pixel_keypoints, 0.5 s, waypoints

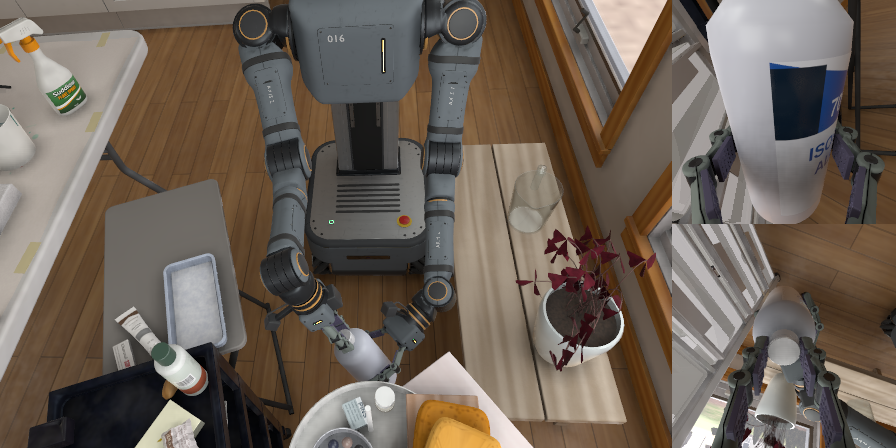R 14 221 907, 43 62 65, -16 -66 74, 32. L 60 311 992, -73 69 -3, -47 -46 75, 79. Camera 1107, -9 -58 -81

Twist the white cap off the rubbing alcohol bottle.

R476616497510672501499655492 L566655499516692495537733504
